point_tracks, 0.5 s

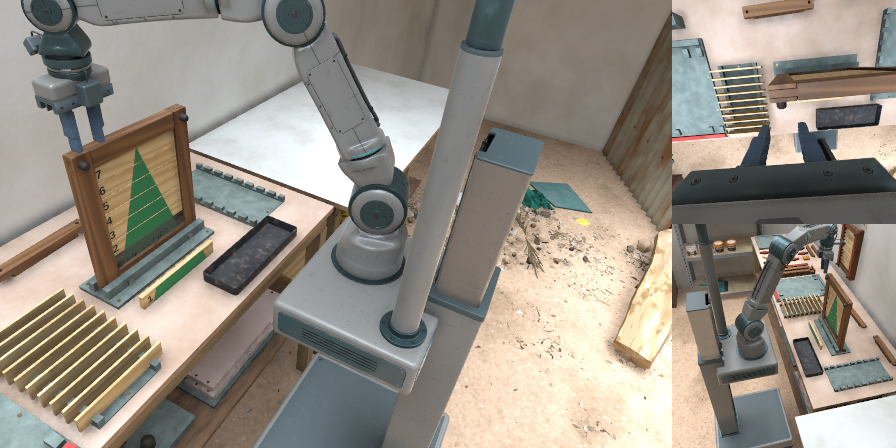R -439 -149 839, -10 79 60, 45 -50 74, 36. Base. Camera 827, 10 -79 -60
0: (69.9, 71.9, 0.766)
1: (72.5, 144.9, 0.818)
2: (99.2, 133.0, 0.859)
base: (0.000, 0.000, 0.000)

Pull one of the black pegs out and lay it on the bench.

0: (69.6, 102.4, 0.805)
1: (72.0, 170.3, 0.857)
2: (97.5, 157.8, 0.898)
